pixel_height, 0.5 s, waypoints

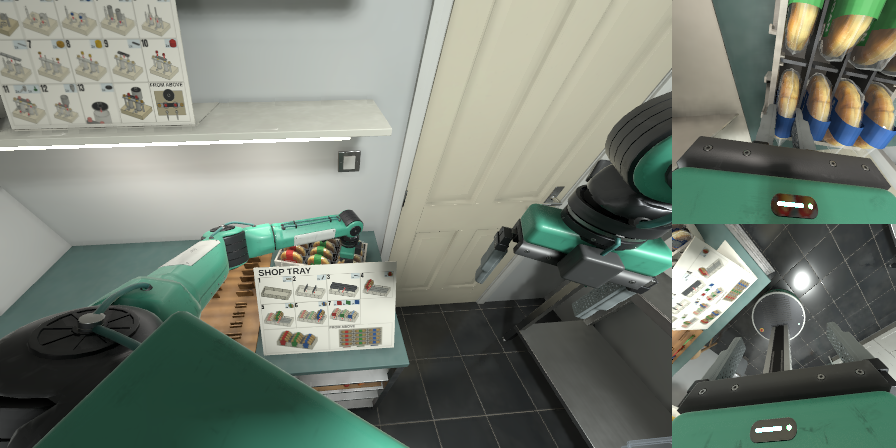R 271 286 170, 0 100 0, 90 0 -44, 110. L 47 719 543, 1 100 -2, 20 2 98, 20. Base. Head 26 43. Camera 810, 0 68 73, 100 0 0

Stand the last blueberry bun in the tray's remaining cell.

R529289524 L347263087501500500512 B500500500 E500500
